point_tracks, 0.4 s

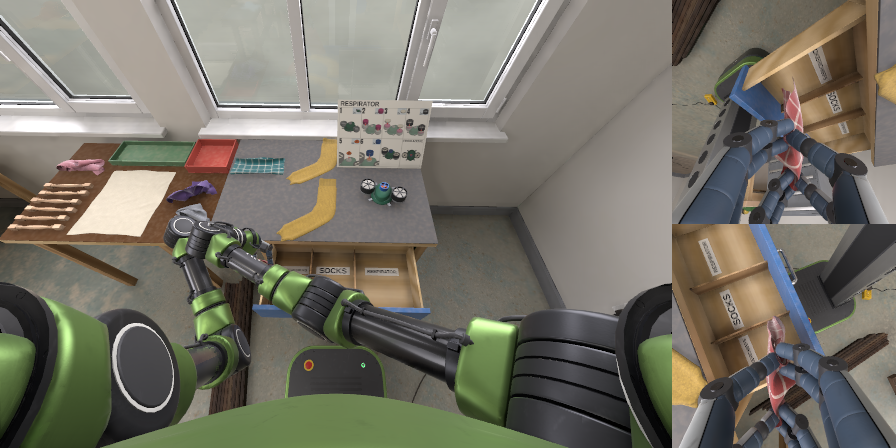R -222 136 779, 35 67 65, -34 74 -58, 0, tips 0 -12 144, 12 0 145, -12 1 145. L -290 125 823, 44 68 59, 60 -71 37, 0, tips 0 11 143, 12 2 146, -12 -1 145. Base. Head 0 57. Camera 1620, 0 -54 -84
0: (245.1, 242.1, 0.700)
1: (268.6, 262.3, 0.785)
2: (265.5, 267.5, 0.773)
3: (0.000, -0.012, 0.144)
4: (0.012, 0.000, 0.145)
5: (-0.012, 0.001, 0.145)
10: (226.0, 237.0, 0.751)
11: (252.7, 257.2, 0.826)
12: (248.5, 261.6, 0.819)
13: (0.000, 0.011, 0.143)
14: (0.012, 0.002, 0.146)
15: (-0.012, -0.001, 0.145)
base: (0.000, 0.000, 0.000)
head: (0.002, 0.999)

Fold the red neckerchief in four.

0: (241.3, 241.3, 0.702)
1: (265.8, 262.9, 0.781)
2: (262.3, 267.9, 0.769)
3: (0.000, 0.006, 0.135)
4: (0.012, -0.014, 0.139)
5: (-0.012, -0.012, 0.139)
10: (224.8, 235.6, 0.762)
11: (251.8, 257.2, 0.828)
12: (247.3, 261.5, 0.821)
13: (0.000, -0.005, 0.135)
14: (0.012, 0.015, 0.138)
15: (-0.012, 0.011, 0.138)
